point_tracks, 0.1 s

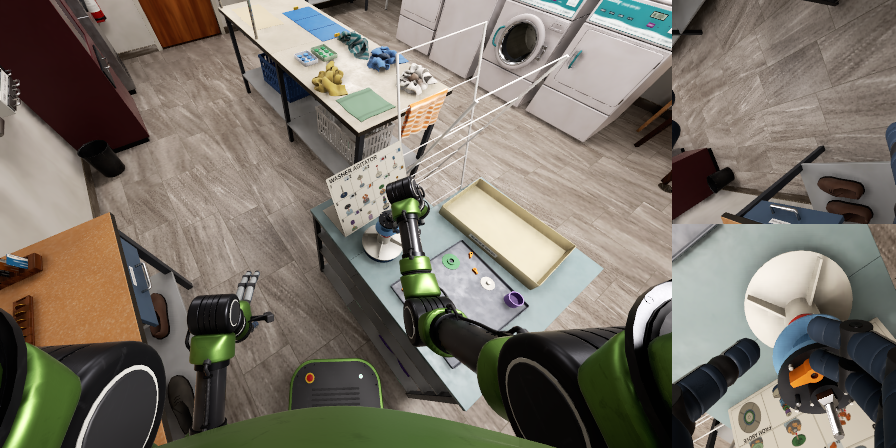R 246 14 927, -6 48 88, -100 3 -8, 30, tips 0 -24 146, 12 23 147, -12 23 147. L -233 215 720, -1 -12 99, 1 99 12, 126, tips 0 75 145, 12 -74 147, -12 -74 147. Base. Camera 1050, 0 -54 -84
0: (413.9, 209.4, 0.822)
1: (409.7, 226.6, 0.929)
2: (396.2, 226.9, 0.925)
3: (0.000, -0.024, 0.146)
4: (0.012, 0.023, 0.147)
5: (-0.012, 0.023, 0.147)
10: (236.5, 320.7, 0.601)
11: (253.6, 323.9, 0.729)
12: (250.9, 274.2, 0.711)
13: (0.000, 0.075, 0.145)
14: (0.012, -0.074, 0.147)
15: (-0.012, -0.074, 0.147)
base: (0.000, 0.000, 0.000)

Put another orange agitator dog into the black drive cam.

0: (415.0, 222.9, 0.820)
1: (411.7, 238.3, 0.927)
2: (398.8, 232.3, 0.936)
4: (0.012, 0.023, 0.146)
10: (236.5, 320.5, 0.602)
11: (253.6, 323.7, 0.730)
12: (250.9, 274.1, 0.712)
